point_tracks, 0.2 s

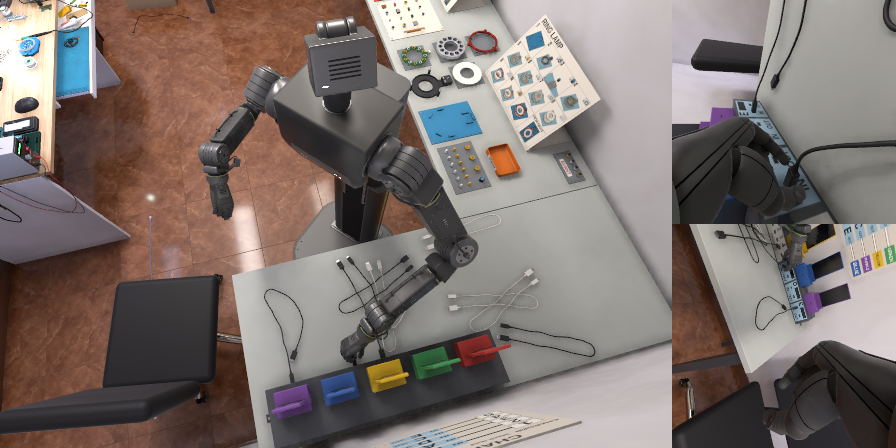R -367 -37 1245, -36 54 76, 49 80 -33, 15, tips 13 20 104, 13 59 105, 5 36 62, -9 33 55, -18 33 50. L 55 420 1209, 14 82 55, 98 -18 1, 16, tips 13 -20 104, 13 -59 105, 6 -37 58, -8 -35 52, -18 -33 46. Base. Camera 2103, -1 -38 -93
0: (227.7, 189.2, 1.154)
1: (219.9, 207.2, 1.251)
2: (224.2, 215.9, 1.239)
3: (0.013, 0.020, 0.104)
4: (0.013, 0.059, 0.105)
5: (0.005, 0.036, 0.062)
6: (-0.009, 0.033, 0.055)
7: (-0.018, 0.033, 0.050)
10: (347.7, 330.7, 1.143)
11: (358.0, 354.9, 1.210)
12: (346.9, 357.0, 1.209)
13: (0.013, -0.020, 0.104)
14: (0.013, -0.059, 0.105)
15: (0.006, -0.037, 0.058)
16: (-0.008, -0.035, 0.052)
17: (-0.018, -0.033, 0.046)
base: (0.000, 0.000, 0.000)

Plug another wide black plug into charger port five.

5: (0.005, 0.036, 0.061)
10: (347.7, 330.5, 1.143)
11: (358.1, 354.7, 1.209)
12: (347.0, 356.8, 1.209)
13: (0.014, -0.019, 0.104)
14: (0.012, -0.059, 0.105)
15: (0.005, -0.037, 0.062)
16: (-0.008, -0.035, 0.054)
17: (-0.018, -0.033, 0.047)
